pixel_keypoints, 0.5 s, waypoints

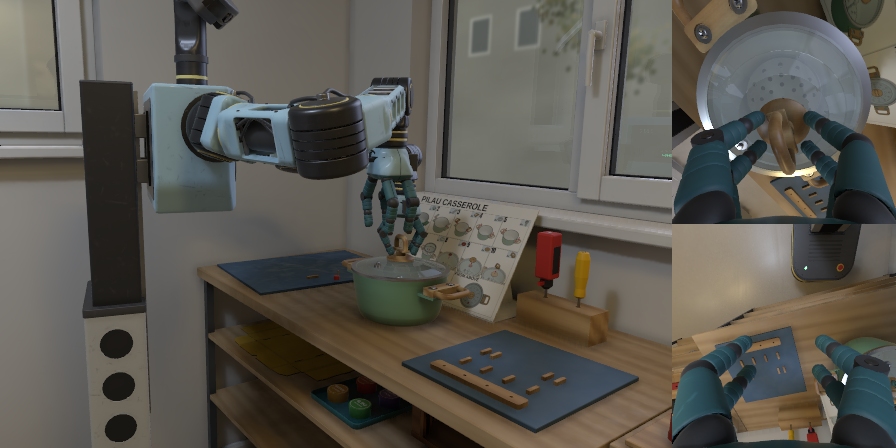R 93 -2 984, -1 99 16, -37 -16 92, 65, tips 19 -41 131, 19 40 131, -19 40 131, -19 -40 131. L 160 59 1343, -2 99 16, 100 1 6, 39, tips 19 28 131, 19 -28 131, -19 -27 131, -19 27 131. Base. Camera 446, 1 -99 -16

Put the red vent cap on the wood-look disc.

R552396500562502500540491500t500500500i500500500m500500500r500500500 L558418517562490516549489517t500490498i500512497m500513497r500487497 B500500500
